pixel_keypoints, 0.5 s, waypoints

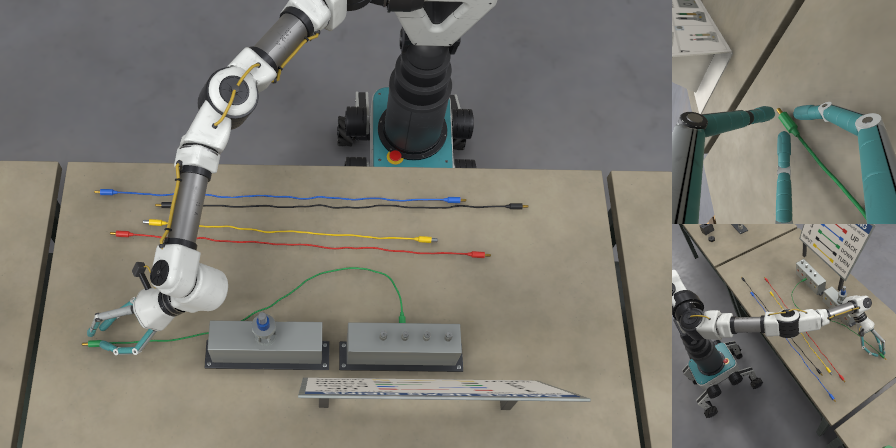R -470 220 1733, -78 36 52, 61 26 75, 25, tips 0 -18 199, 16 9 200, -16 10 200. Base. Camera 1703, 2 -43 -90

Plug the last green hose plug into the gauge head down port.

R307655503257673504277681505t500500500i500500500m500500500 B500500500
